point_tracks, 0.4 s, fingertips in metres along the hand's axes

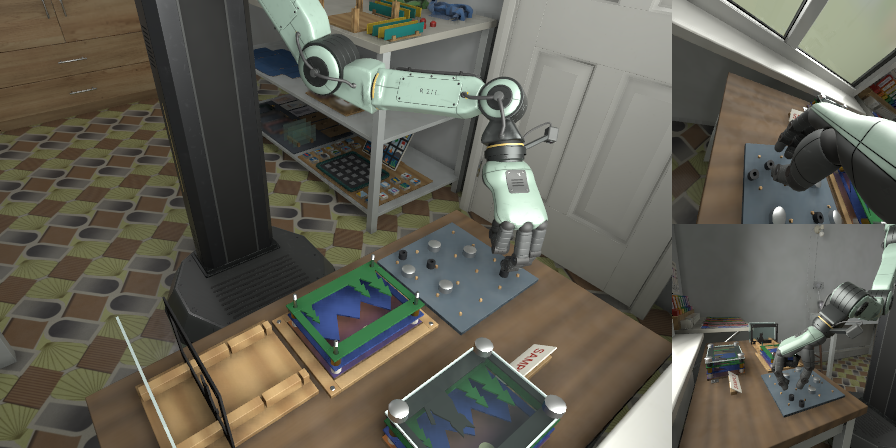R 307 52 791, -1 79 61, 8 61 -79, 20, tips 19 36 149, 31 76 150, 8 75 150, -13 48 79. Base. Camera 1304, 1 -79 -61
0: (526.6, 196.0, 0.718)
1: (503.8, 244.9, 0.807)
2: (512.6, 259.8, 0.775)
3 thumb: (0.019, 0.036, 0.149)
4 index: (0.031, 0.076, 0.150)
5 middle: (0.008, 0.075, 0.150)
6 ring: (-0.013, 0.048, 0.079)
base: (0.000, 0.000, 0.000)

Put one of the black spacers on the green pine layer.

0: (526.4, 195.6, 0.724)
1: (503.9, 244.0, 0.813)
2: (513.4, 258.9, 0.781)
